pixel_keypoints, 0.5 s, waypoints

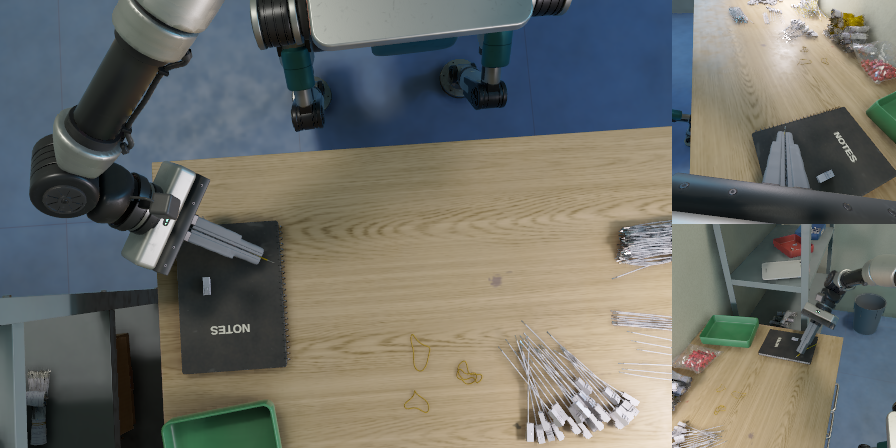R -118 39 887, 65 34 68, -39 92 -8, 0. Camera 918, 0 -8 -100

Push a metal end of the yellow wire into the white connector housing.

R323459492391521491379541491
